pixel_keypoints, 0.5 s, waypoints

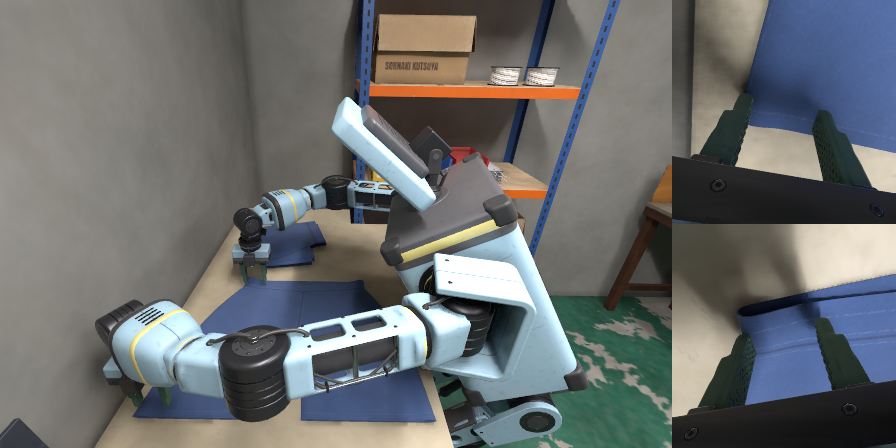R -267 179 1073, -1 89 45, 100 0 2, 50. L -388 370 689, -2 89 45, 100 1 2, 50. Base. Camera 676, 1 -89 -45

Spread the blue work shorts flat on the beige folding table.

R415539506408585505429585505 L304707510335766510302766509 B500500500
